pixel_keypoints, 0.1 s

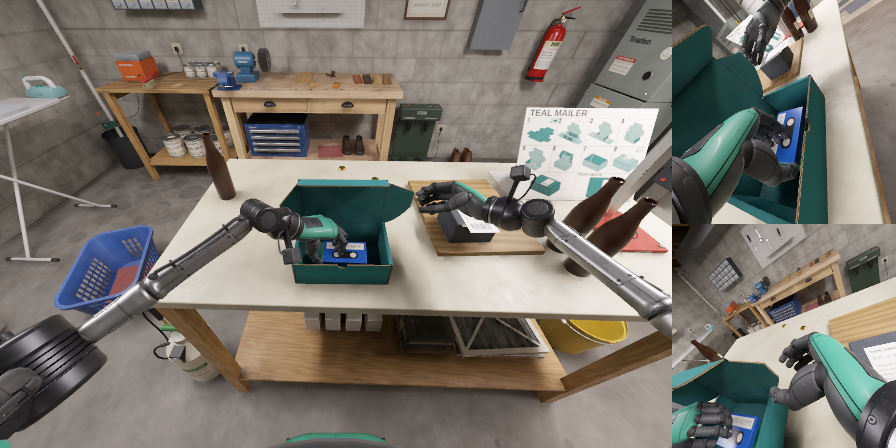R 214 -54 608, -92 19 35, 14 -67 73, 40, tips 15 19 124, 21 75 125, 4 74 126, -12 75 122, -27 77 110. L -16 77 614, 14 66 74, -88 43 -22, 40, tips 15 -19 124, 21 -74 125, 4 -73 125, -12 -75 122, -27 -77 109. Base. Head 0 42. Camera 1439, 0 -73 -68

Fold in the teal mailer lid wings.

R639448506586475510584456501t500500500m500500500r500500500l500501500 L485502517480559510504542515t500499500i501499501m500496502r500500500l500500500 B500500500 E500500
